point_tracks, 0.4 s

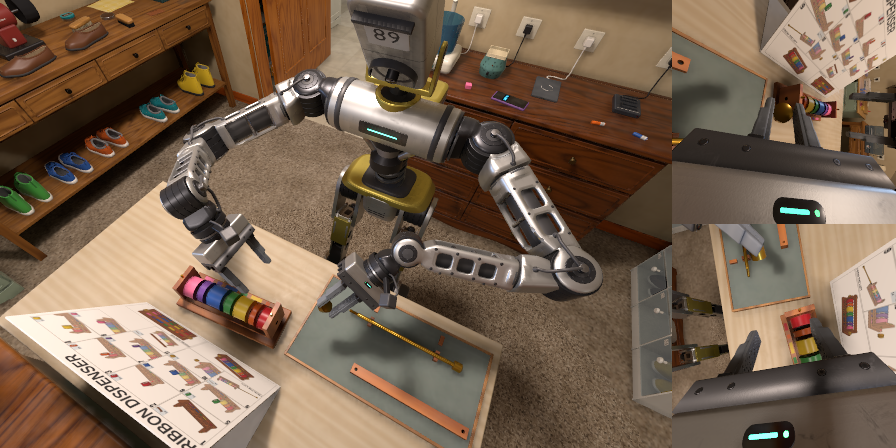R -174 103 669, 46 72 53, -45 70 -56, 70. L -16 176 674, -75 61 27, -66 -70 -27, 27. Base. Camera 799, 1 -59 -81
0: (215.9, 231.9, 0.606)
1: (265.1, 255.8, 0.694)
2: (239.8, 289.0, 0.644)
10: (371.4, 273.6, 0.642)
11: (320.2, 298.5, 0.667)
12: (334.9, 312.2, 0.680)
base: (0.000, 0.000, 0.000)

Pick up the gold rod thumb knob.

0: (250.3, 242.6, 0.609)
1: (302.9, 264.3, 0.679)
2: (279.7, 299.2, 0.632)
10: (359.9, 264.7, 0.635)
11: (308.0, 290.4, 0.655)
12: (319.5, 301.2, 0.669)
